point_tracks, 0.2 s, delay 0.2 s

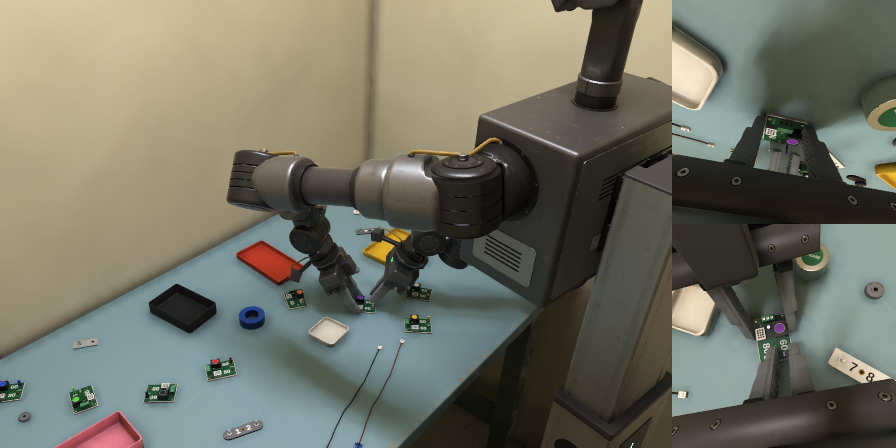R 92 165 1461, -51 69 52, 13 -53 84, 13. L 45 179 1462, 49 77 41, 13 -53 84, 44. Base. Camera 954, 1 -84 -54
0: (403.7, 260.1, 1.399)
1: (374.0, 298.7, 1.447)
2: (375.1, 289.8, 1.474)
10: (328.9, 261.5, 1.413)
11: (355.7, 291.4, 1.489)
12: (353.0, 308.8, 1.436)
base: (0.000, 0.000, 0.000)

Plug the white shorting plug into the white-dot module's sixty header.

0: (404.0, 258.4, 1.395)
1: (374.3, 297.2, 1.444)
2: (375.4, 288.4, 1.471)
10: (328.9, 262.0, 1.414)
11: (355.5, 293.2, 1.486)
12: (353.2, 308.0, 1.441)
